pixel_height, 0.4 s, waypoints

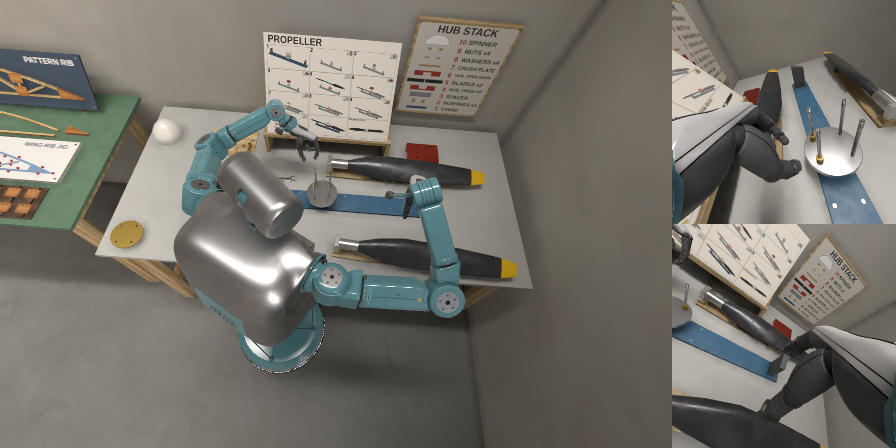R 270 845 545, 0 100 0, 32 0 95, 96, tips 15 -12 123, 21 106 124, 4 106 125. L -66 1009 850, 9 90 -43, -98 0 -20, 17, tips 15 -25 124, 15 -69 125, 6 -44 74. Base. Camera 1199, 4 88 47, 100 -4 0

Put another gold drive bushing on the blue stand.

R408199355 L277135201520500504499t500500500i500501500m500500500 B500500500
